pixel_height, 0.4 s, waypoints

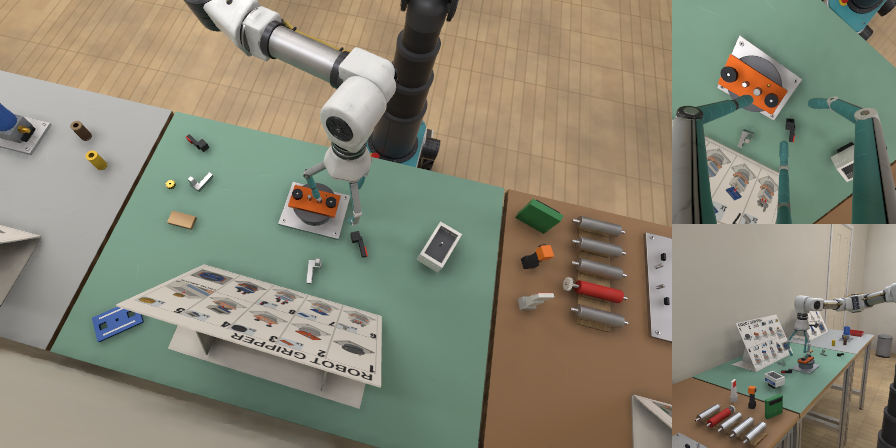R 34 768 382, 0 100 -1, 98 0 -20, 91, tips 0 -59 199, 42 24 199, -42 24 199. Base. Camera 875, 2 92 39, 100 -2 0

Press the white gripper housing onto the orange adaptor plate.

R416224109501529500507t500504500i505503500m495503500 B500501500
